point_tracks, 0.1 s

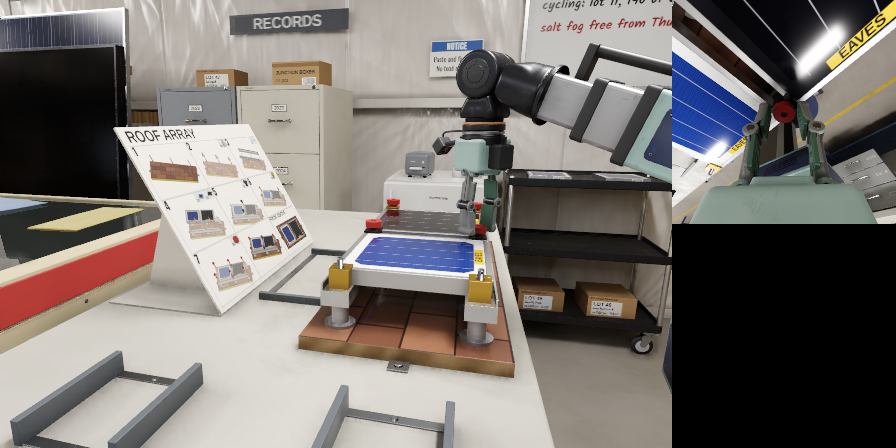R 228 -1 751, 1 98 22, 85 -12 51, 34. Base. Camera 1157, 0 -98 -22
0: (481.5, 147.0, 0.725)
1: (464.8, 224.6, 0.737)
2: (488.4, 220.6, 0.764)
base: (0.000, 0.000, 0.000)

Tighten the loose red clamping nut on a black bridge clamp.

0: (481.6, 147.0, 0.724)
1: (465.5, 224.7, 0.736)
2: (488.0, 220.5, 0.765)
